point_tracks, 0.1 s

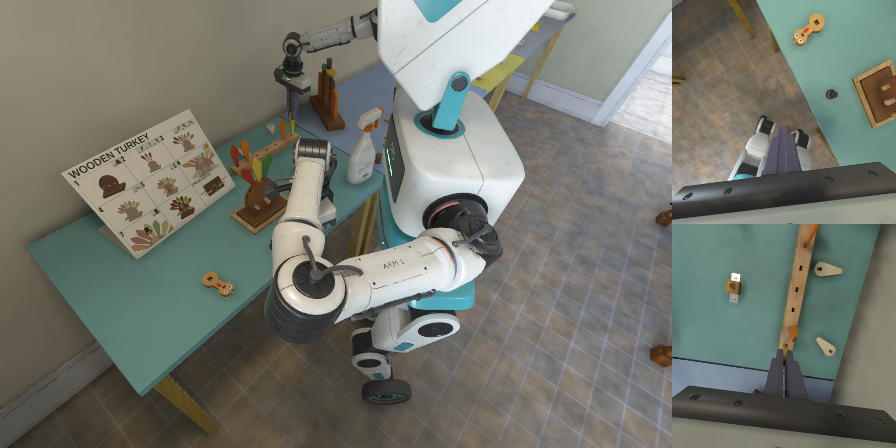R -167 -417 1275, -11 64 76, -78 -52 33, 4. L -62 44 804, -8 65 75, -50 -68 54, 0. Base. Camera 820, 7 -65 -75
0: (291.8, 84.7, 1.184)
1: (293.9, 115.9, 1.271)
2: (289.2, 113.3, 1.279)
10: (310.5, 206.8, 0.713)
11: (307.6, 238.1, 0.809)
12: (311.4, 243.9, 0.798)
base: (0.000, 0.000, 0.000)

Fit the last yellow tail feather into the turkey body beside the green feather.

0: (292.5, 84.1, 1.145)
1: (293.9, 116.5, 1.230)
2: (289.7, 114.5, 1.236)
10: (310.6, 206.9, 0.713)
11: (307.6, 238.1, 0.809)
12: (311.5, 244.1, 0.798)
